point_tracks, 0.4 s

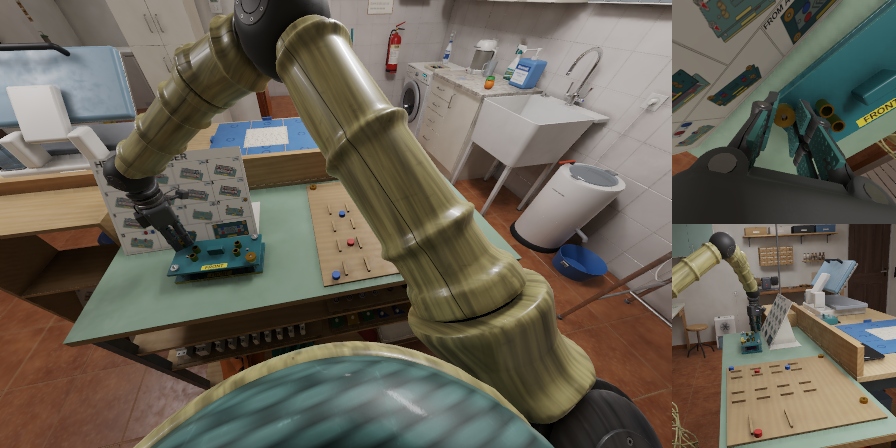R -466 48 670, 0 71 71, 67 53 -52, 23. Base. Head -19 46. Camera 598, 0 -70 -72
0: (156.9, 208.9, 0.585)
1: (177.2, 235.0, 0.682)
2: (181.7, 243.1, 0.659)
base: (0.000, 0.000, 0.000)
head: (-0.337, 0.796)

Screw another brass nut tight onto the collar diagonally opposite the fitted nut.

0: (156.5, 209.7, 0.585)
1: (182.0, 233.3, 0.689)
2: (176.4, 246.6, 0.651)
